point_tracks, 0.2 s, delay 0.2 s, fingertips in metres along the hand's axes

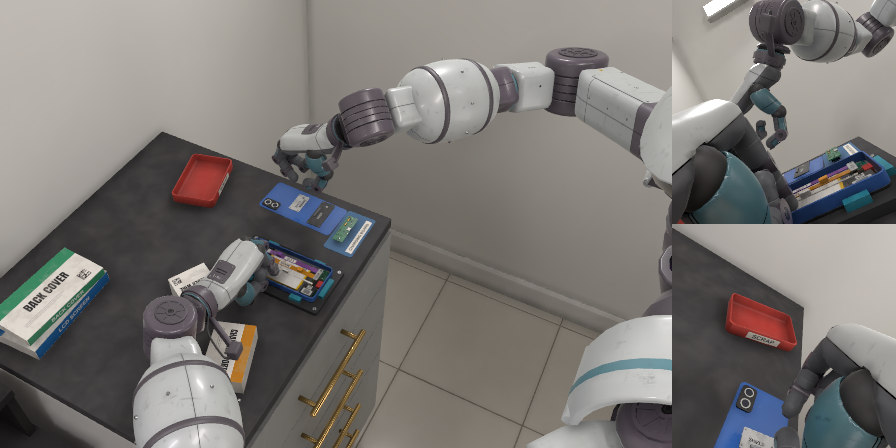R -68 -81 1377, -6 64 76, -80 -49 34, 2, tips 24 42 133, 27 75 136, 8 54 93. L -120 86 1268, 37 11 92, -30 95 0, 0, tips 29 -55 100, 26 -60 154, 9 -54 93. Base. Camera 1911, 0 -68 -73
0: (302.4, 137.2, 1.286)
1: (305.2, 184.5, 1.374)
2: (296.3, 179.3, 1.381)
3 thumb: (0.024, 0.042, 0.133)
4 index: (0.027, 0.075, 0.136)
5 middle: (0.008, 0.054, 0.093)
10: (236.0, 266.2, 1.157)
11: (267.3, 275.2, 1.268)
12: (270.6, 264.7, 1.268)
13 thumb: (0.029, -0.055, 0.100)
14 index: (0.026, -0.060, 0.154)
15 middle: (0.009, -0.054, 0.093)
base: (0.000, 0.000, 0.000)

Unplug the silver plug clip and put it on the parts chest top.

0: (301.1, 136.3, 1.287)
1: (306.3, 184.9, 1.373)
2: (293.4, 177.3, 1.384)
3 thumb: (0.024, 0.033, 0.142)
4 index: (0.024, 0.088, 0.148)
10: (238.9, 271.8, 1.175)
11: (269.3, 281.2, 1.286)
12: (272.6, 270.9, 1.286)
14 index: (0.028, -0.049, 0.150)
15 middle: (0.008, -0.054, 0.092)
